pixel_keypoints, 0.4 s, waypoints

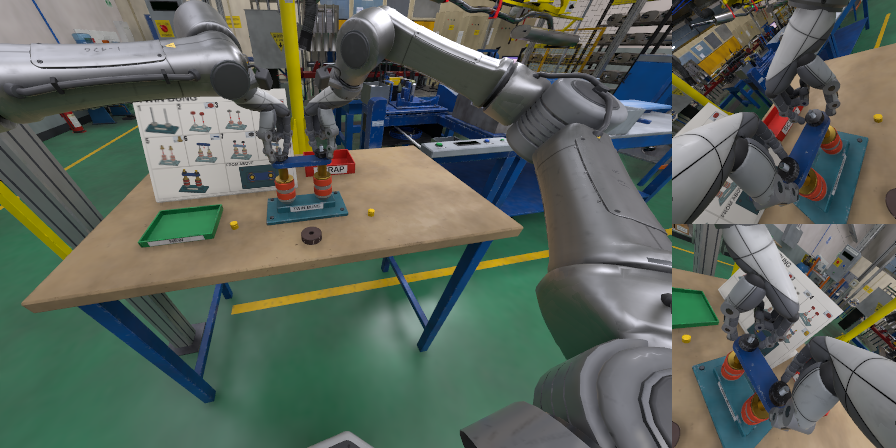R -36 -183 551, 0 78 63, -64 -48 60, 24, tips 14 22 134, 16 78 136, 7 47 80, -11 44 71. L -134 -170 535, 0 78 63, -37 58 -72, 23, tips 14 -22 134, 16 -76 136, 7 -47 80, -11 -43 71. Base. Camera 372, 0 -78 -63

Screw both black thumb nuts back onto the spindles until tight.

R482304500489391504480384496t501505500i500495499m500500500r500500500 L434307500439396505447389495t501494500i500502499m500500500r500500500 B500500500
